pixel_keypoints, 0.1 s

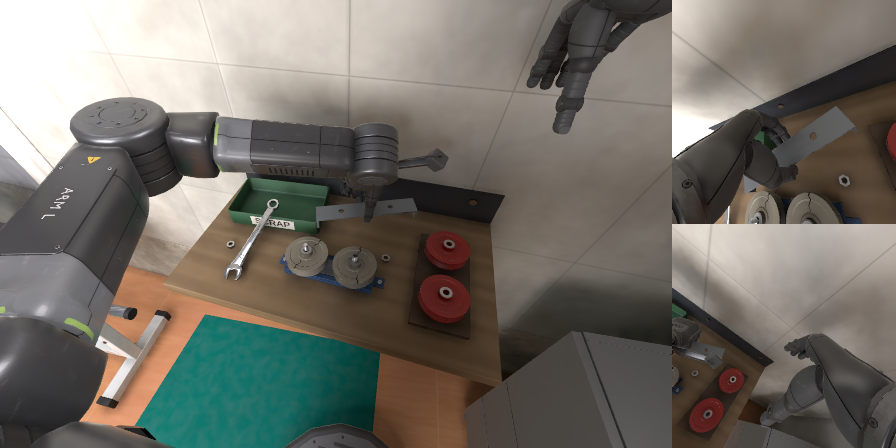R 251 -148 343, 2 68 73, 24 -71 66, 96, tips 15 -12 123, 21 106 124, 4 106 125, -13 107 122, -28 104 102. L 62 -35 616, 2 69 72, 7 72 -69, 36, tips 15 -20 124, 23 -71 125, 6 -71 126, -10 -42 56, -22 -42 51. Base. Head 14 46. Camera 1419, -2 -68 -73

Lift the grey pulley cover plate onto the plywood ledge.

R782123500725347500701283500 L544400556542477560537459540t501491499i500504499m500505498r500500500l500500500 B500500500
